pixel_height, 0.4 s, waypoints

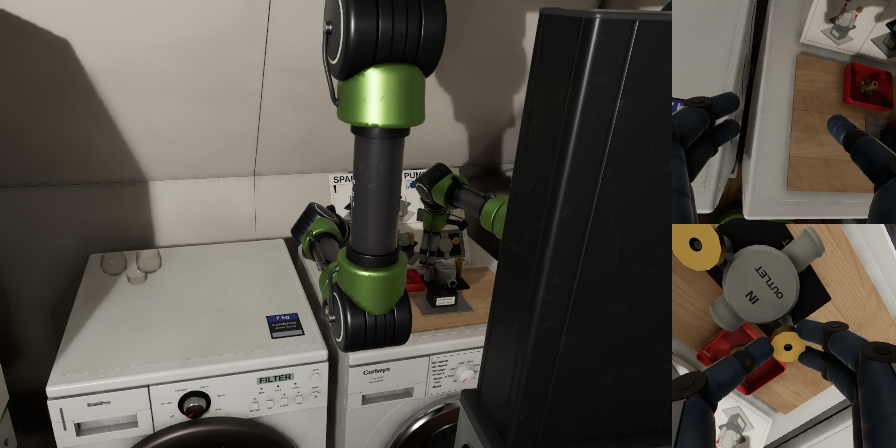R 262 638 1255, -3 100 -6, -35 -6 -94, 16, tips 0 -16 143, 12 18 146, -12 17 146. L 30 588 1156, -4 74 67, 94 -19 27, 67, tips 0 43 145, 12 -41 146, -12 -42 147. Base. Camera 772, 1 40 92, 100 -3 0

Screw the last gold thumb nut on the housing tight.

R430259134500617500484t500526486i500476490m500478490 L340257183500500500501i500499500m500499500 B500500500
